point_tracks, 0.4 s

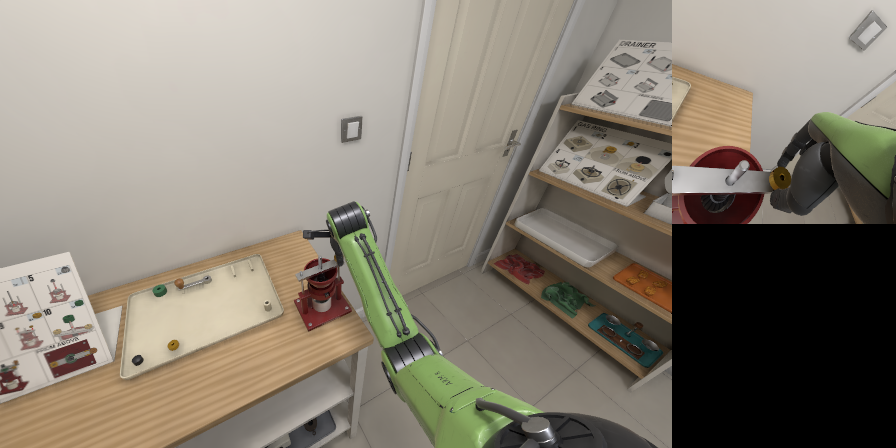R 8 87 758, 0 80 60, 0 -60 80, 16, tips 12 25 124, 19 67 126, 7 45 69, -10 42 61. Base. Camera 1581, 0 -80 -61
0: (338.0, 219.5, 0.686)
1: (338.0, 259.4, 0.744)
2: (337.8, 250.3, 0.772)
3: (0.012, 0.025, 0.124)
4: (0.019, 0.067, 0.126)
5: (0.007, 0.045, 0.069)
6: (-0.010, 0.042, 0.061)
base: (0.000, 0.000, 0.000)

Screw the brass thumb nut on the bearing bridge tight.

0: (338.1, 219.5, 0.686)
1: (338.0, 257.3, 0.750)
2: (337.9, 252.2, 0.766)
3: (0.005, 0.038, 0.124)
4: (0.028, 0.053, 0.124)
